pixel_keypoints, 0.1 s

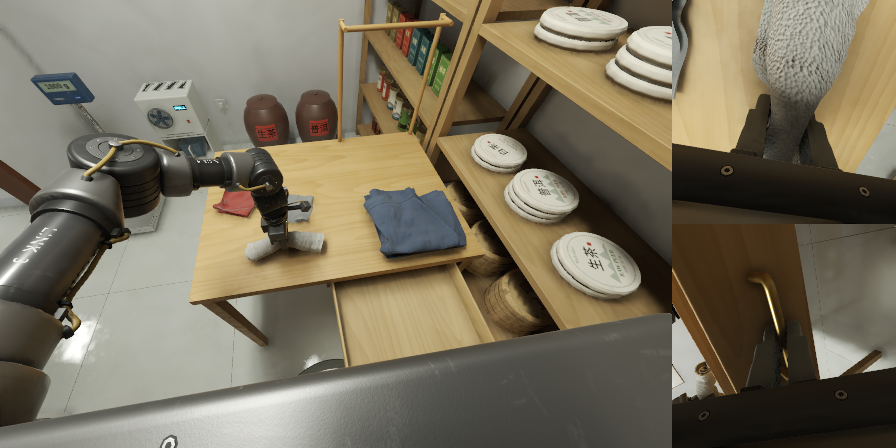R 250 441 655, -12 -37 92, 9 92 38, 8. L -161 53 768, 1 58 81, 15 80 -58, 25. Base. Head -9 54. Camera 1504, 0 -58 -81

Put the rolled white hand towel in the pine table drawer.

R618826499593742502592749497 L440489500448531503448517496 B500500500 E499500
